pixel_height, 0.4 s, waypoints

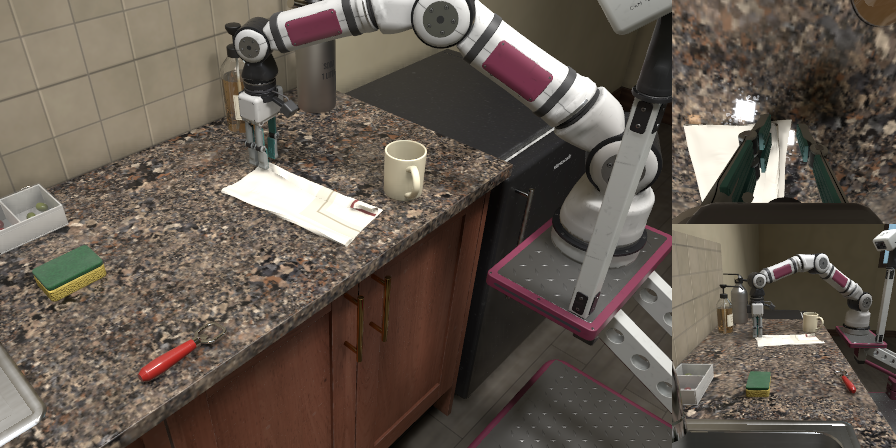R -153 643 1099, -1 100 1, 57 0 82, 33. Camera 669, 0 60 80, 100 1 0

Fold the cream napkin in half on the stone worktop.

R267152027500500500499
